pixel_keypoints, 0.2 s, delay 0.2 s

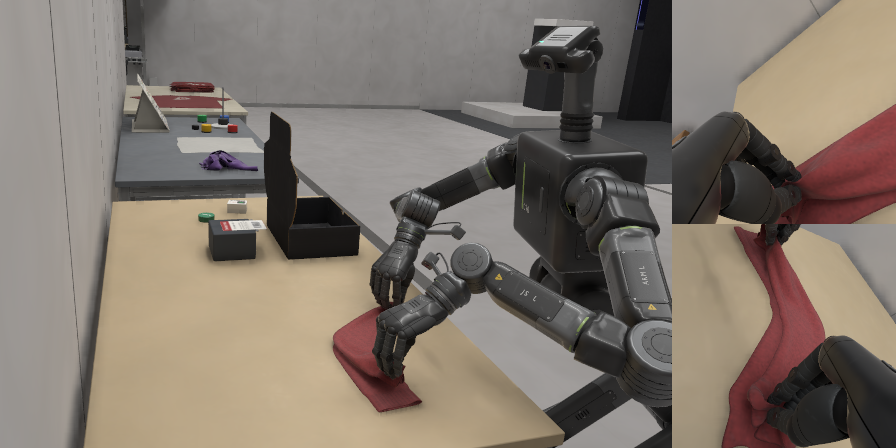R 127 178 1321, -7 96 28, -55 20 -81, 0, tips 15 37 125, 21 50 126, 3 47 125, -12 47 122, -28 49 109. L 86 241 1053, -24 94 22, 90 13 42, 0, tips 15 -36 124, 22 -48 125, 5 -47 125, -12 -47 122, -28 -49 109. Base. Camera 594, 5 -95 -31

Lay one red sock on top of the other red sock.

R565542499t504531485i498480491m501493496r500500500l500501500 L568612500t504469486i497517491m501507496r500500500l500499500 B500500500
